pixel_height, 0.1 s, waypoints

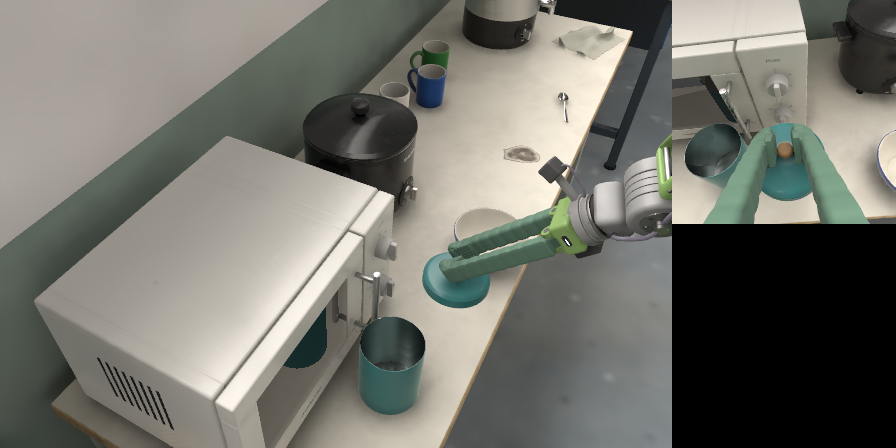R 190 725 663, -62 71 33, 46 -1 89, 19. Camera 949, -1 69 72, 100 1 0

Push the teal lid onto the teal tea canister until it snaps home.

R436291222499494501481
